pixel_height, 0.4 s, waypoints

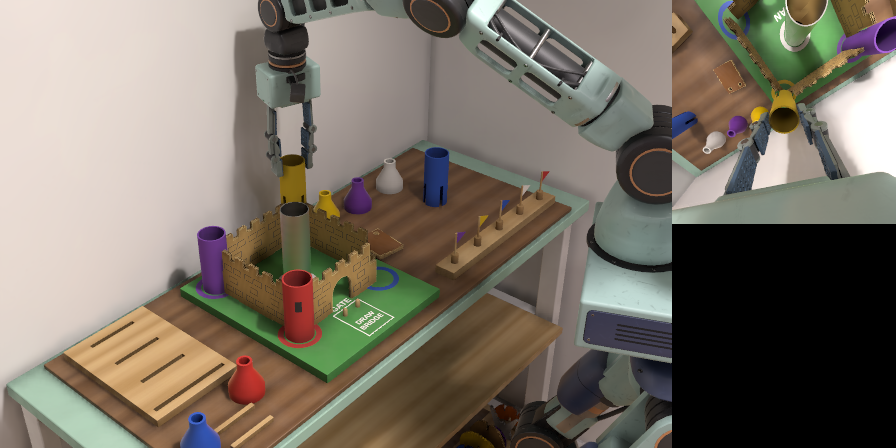R -93 794 1466, 0 100 1, -87 0 -48, 46. Base. Camera 986, -1 54 84, 100 2 0

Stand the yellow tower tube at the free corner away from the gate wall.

R292163186501500500496
